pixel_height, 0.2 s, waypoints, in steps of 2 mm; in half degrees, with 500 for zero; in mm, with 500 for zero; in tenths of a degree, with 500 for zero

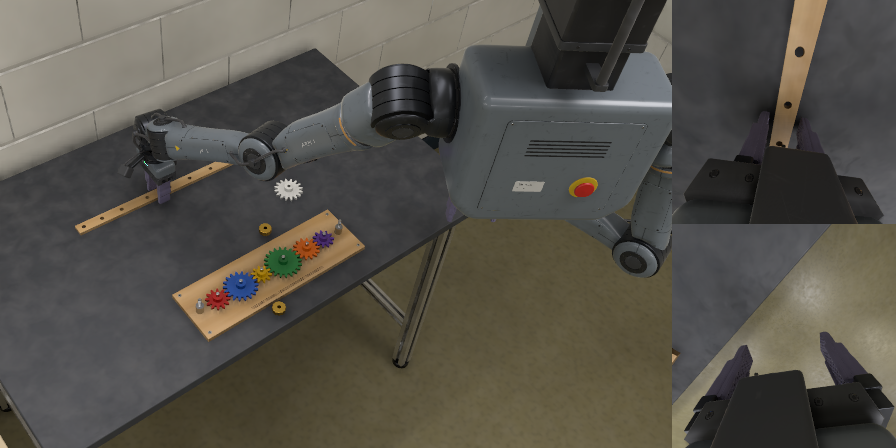R 472 1403 1264, 0 100 0, 100 0 8, 94. L -265 1489 1342, 0 100 0, 63 0 -78, 40. Base. Camera 2342, 8 76 65, 99 -11 0

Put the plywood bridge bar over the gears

R470213470 L157190427500500500460 B500500500
